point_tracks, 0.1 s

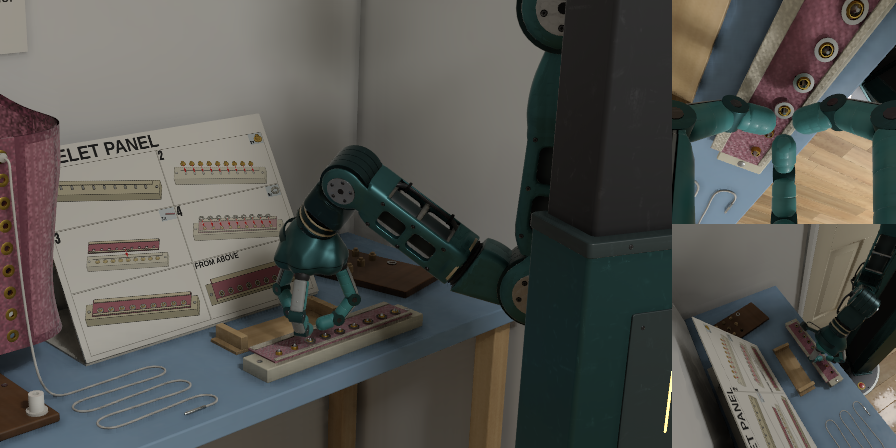R -36 145 1523, -3 95 30, 69 24 -68, 15, tips 0 -16 136, 14 8 136, -14 8 137. Base. Camera 1391, 3 -95 -30
0: (310.8, 246.1, 1.486)
1: (300.2, 325.8, 1.535)
2: (317.7, 333.6, 1.511)
3: (0.000, -0.016, 0.136)
4: (0.014, 0.008, 0.136)
5: (-0.014, 0.008, 0.137)
base: (0.000, 0.000, 0.000)

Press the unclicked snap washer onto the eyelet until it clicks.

0: (310.7, 245.8, 1.486)
1: (300.1, 325.4, 1.535)
2: (317.6, 333.2, 1.511)
5: (-0.014, 0.008, 0.136)
